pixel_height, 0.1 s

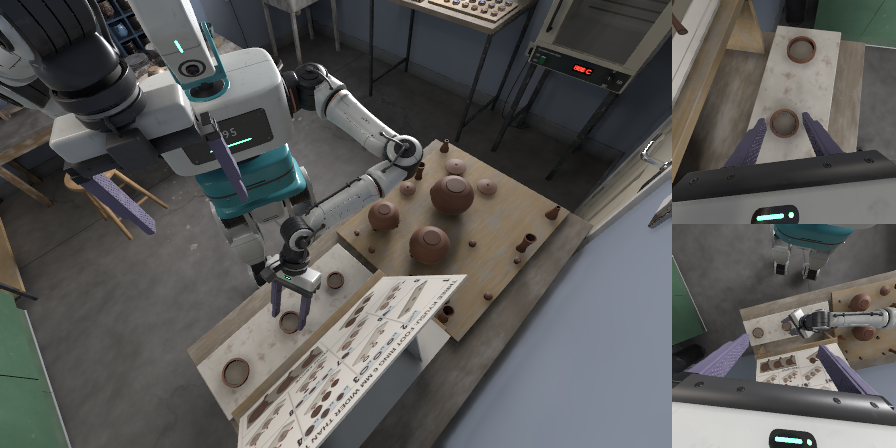R -237 340 260, 0 100 0, 93 0 37, 128. L -190 777 219, -22 86 -46, -90 0 45, 68. Base. Camera 836, -7 84 54, 100 9 0

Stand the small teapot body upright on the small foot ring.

L292308082504497500540 B500500500
